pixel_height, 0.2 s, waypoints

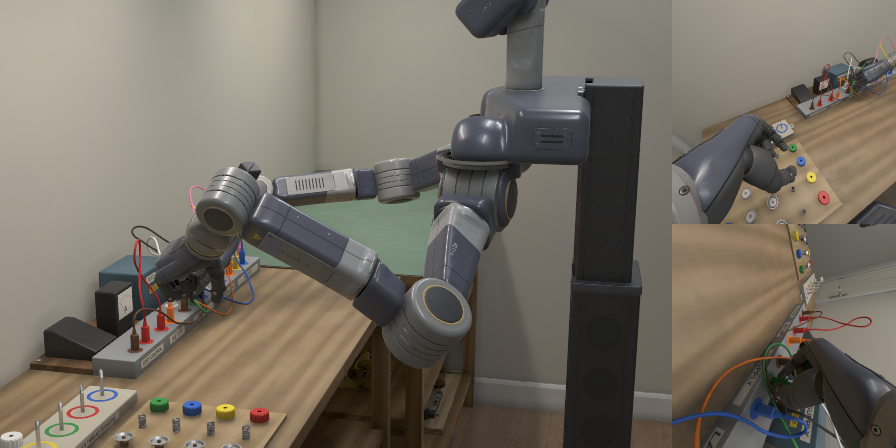R -288 620 1973, -57 82 10, -15 1 -99, 0, tips 17 37 124, 16 57 126, 7 45 63, -10 43 56, -22 42 51. L -196 449 1414, 20 87 46, 92 0 -40, 14, tips 14 -26 124, 15 -67 125, 7 -43 74, -10 -40 66, -21 -39 60. Base. Camera 681, 0 24 97, 100 0 0

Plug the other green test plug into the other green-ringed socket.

R196293052500500499500t503529487i506469484m500499500r500500499l500500500 L203292232500500500499t500500500i500500500m500500500r500500500l500500500 B500500500
